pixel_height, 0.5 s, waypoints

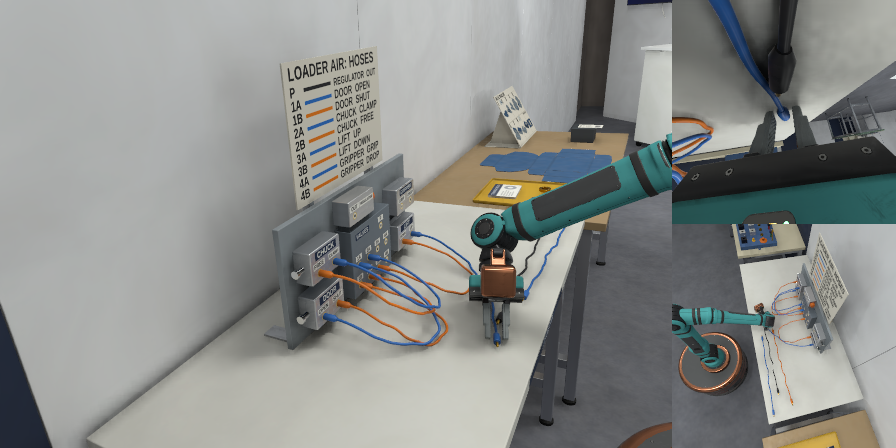R 287 633 929, -15 71 -69, 98 0 -22, 24. Camera 650, -3 36 93, 100 8 0

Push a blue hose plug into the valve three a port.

R496333016500500500476
